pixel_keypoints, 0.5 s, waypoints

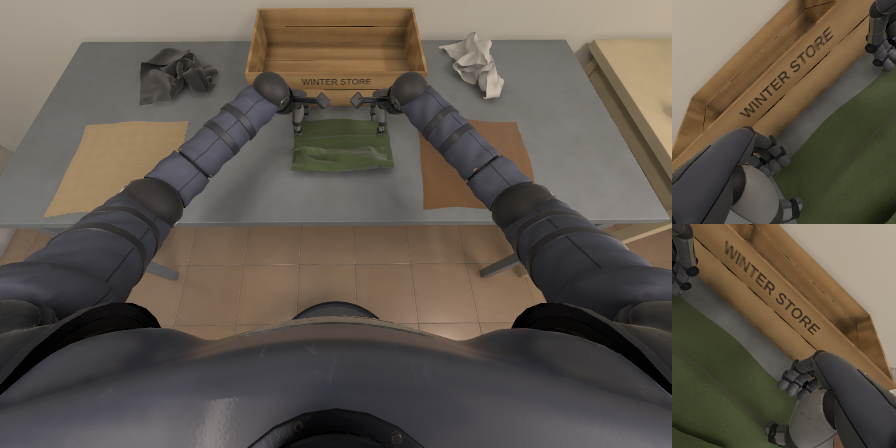R 118 -285 750, 0 38 92, -13 -92 38, 40, tips 15 20 124, 21 74 126, 4 74 125, -13 75 122, -27 77 109. L -98 -284 748, 1 39 92, -15 91 -38, 40, tips 15 -20 125, 21 -74 126, 4 -74 126, -13 -74 122, -28 -77 109. Base. Head 0 66. Camera 597, 0 -41 -91

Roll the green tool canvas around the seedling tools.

R546300516542367512537339516t500500500i500500500m500500500r500500500l500500500 L459300516463367512468339515t500500500i500500500m500500500r500500500l500500500 B500500500
